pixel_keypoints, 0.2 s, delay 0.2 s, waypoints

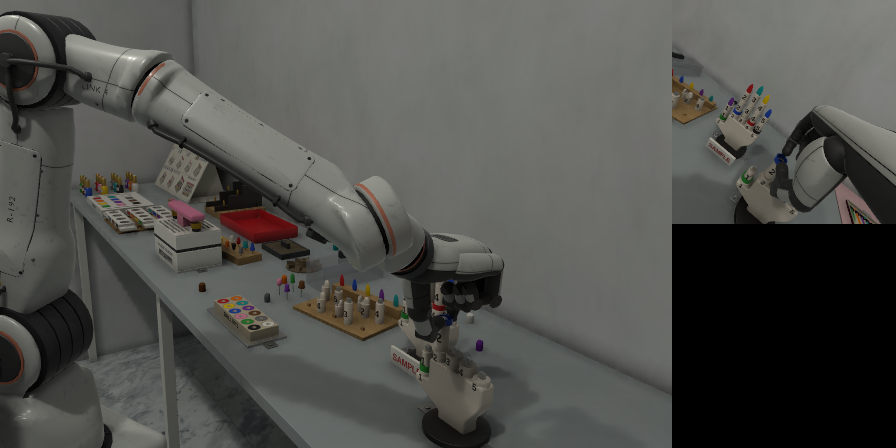R 164 144 839, 21 84 50, 68 -49 54, 5, tips 25 47 154, 25 84 157, 9 62 96, -14 59 85, -30 57 78. Base. Camera 508, 2 -97 -26

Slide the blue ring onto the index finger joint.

R600551501606656502614644500t501502500i500497498m500500500r500500500l501500500 B500500500
